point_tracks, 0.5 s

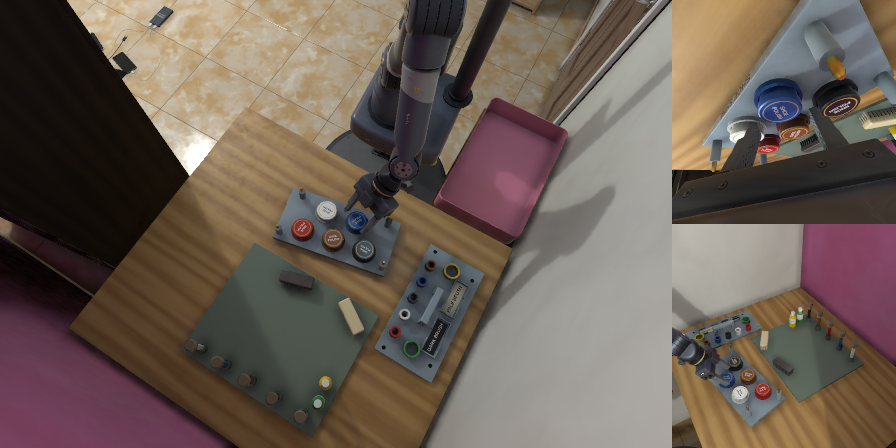R 56 -15 1128, -47 58 67, 57 77 -27, 65. Base. Camera 1116, 1 -34 -94
0: (380.2, 188.7, 1.048)
1: (346.7, 205.0, 1.140)
2: (365.3, 229.7, 1.116)
base: (0.000, 0.000, 0.000)

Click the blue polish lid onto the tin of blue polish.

0: (380.4, 188.6, 1.049)
1: (349.9, 209.1, 1.136)
2: (362.2, 225.4, 1.121)
